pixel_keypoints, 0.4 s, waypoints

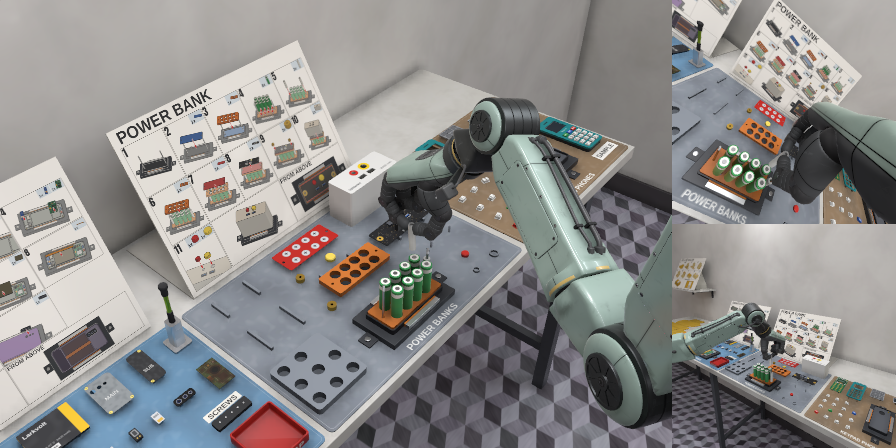R 118 10 1106, 3 77 64, -71 -43 55, 0, tips 23 42 128, 25 67 131, 8 54 76, -14 51 67. Base. Camera 1665, -3 -77 -64

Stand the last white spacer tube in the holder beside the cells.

R552452434555555439545545439t501505498i501495497m500500501r500500500
